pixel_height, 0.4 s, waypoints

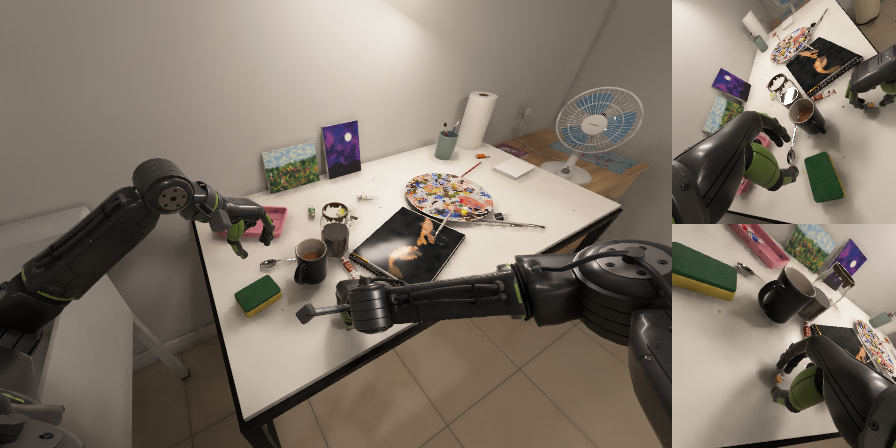R 25 569 339, 0 100 0, -14 0 99, 28, tips 15 25 124, 24 68 125, 6 68 125, -10 40 66, -22 39 59. L -173 419 415, 1 100 0, -63 0 -77, 38, tips 15 -20 124, 24 -73 125, 6 -74 126, -10 -40 66, -21 -39 59. Camera 589, 0 65 76, 100 0 0

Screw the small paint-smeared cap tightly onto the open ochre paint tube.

R346316014500500500501t500500500i500500500m500500500r500500500l500500500 L253245170500500500501t500500500i500500500m500500500r500500500l500500500
